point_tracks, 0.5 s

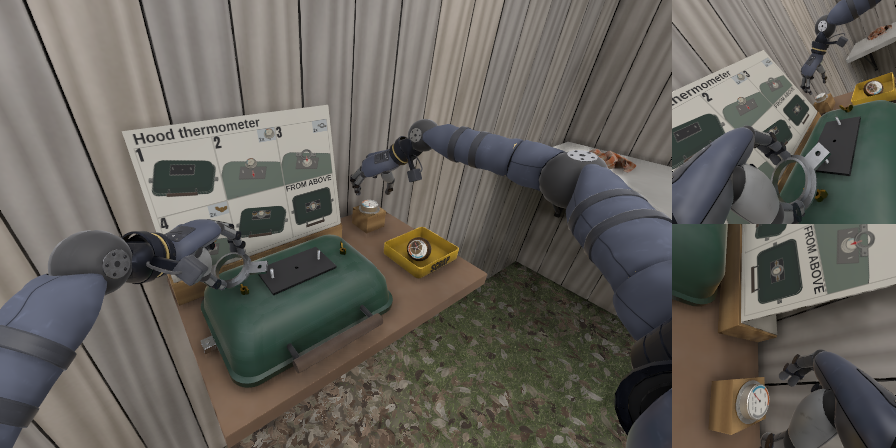R 105 -96 904, 3 53 84, -99 -7 9, 67, tips 15 6 124, 24 88 126, 6 88 125, -10 40 66, -21 39 60. L -186 72 552, 20 58 79, -23 81 -54, 53, tips 15 -14 125, 24 -80 126, 6 -83 126, -10 -43 56, -22 -42 51. Camera 486, 2 -85 -53
0: (375.0, 159.4, 0.802)
1: (387.4, 190.2, 0.900)
2: (356.7, 188.2, 0.908)
3: (0.015, 0.006, 0.124)
4: (0.024, 0.088, 0.126)
5: (0.006, 0.088, 0.125)
6: (-0.010, 0.040, 0.066)
7: (-0.021, 0.039, 0.060)
10: (188.2, 224.8, 0.457)
11: (218.3, 284.0, 0.532)
12: (235.5, 246.8, 0.571)
13: (0.015, -0.014, 0.125)
14: (0.024, -0.080, 0.126)
15: (0.006, -0.083, 0.126)
16: (-0.010, -0.043, 0.056)
17: (-0.022, -0.042, 0.051)

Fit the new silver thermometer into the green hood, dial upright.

0: (373.0, 161.3, 0.811)
1: (385.2, 191.2, 0.910)
2: (354.8, 189.5, 0.916)
3: (0.015, 0.005, 0.124)
10: (188.3, 224.6, 0.456)
11: (220.3, 279.8, 0.535)
12: (234.1, 250.1, 0.566)
13: (0.016, -0.035, 0.121)
14: (0.023, -0.075, 0.125)
15: (0.006, -0.068, 0.122)
16: (-0.010, -0.044, 0.055)
17: (-0.021, -0.042, 0.051)
